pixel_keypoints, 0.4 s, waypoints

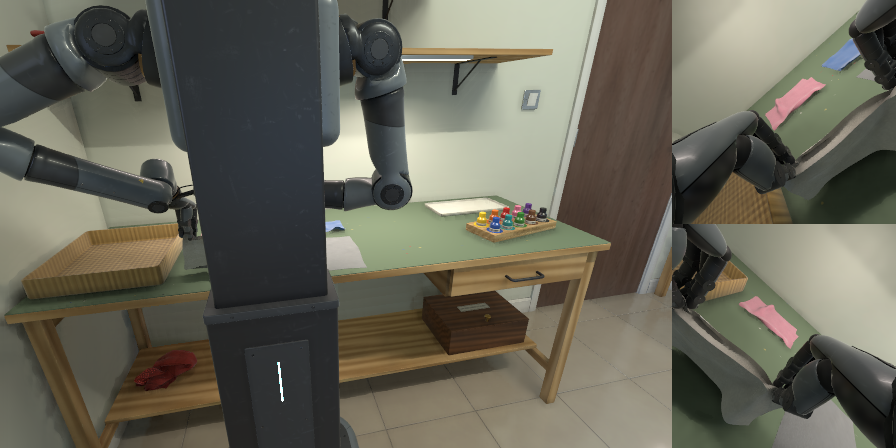R -246 14 1009, 3 94 35, -28 -33 90, 0, tips 17 33 123, 24 48 124, 6 47 124, -13 48 121. L -430 28 984, 3 94 35, 11 34 -93, 0, tips 17 -33 123, 23 -47 124, 6 -48 124, -13 -48 121. Base. Camera 489, -2 -93 -36

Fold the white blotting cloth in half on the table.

R416451551420509537420505544t504530487i499482491m500491495r500500500 L354457552359515541361513541t504468486i499518491m500507496r500500500 B500500500
